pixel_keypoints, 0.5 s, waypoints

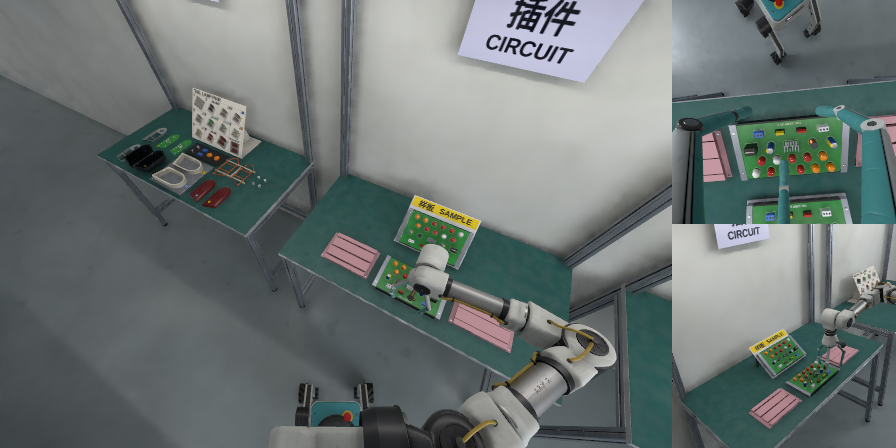R 280 275 1030, 0 58 81, -41 -74 53, 109, tips 0 -61 200, 53 31 200, -53 30 200. Base. Camera 1879, -1 -58 -81

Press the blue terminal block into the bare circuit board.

done
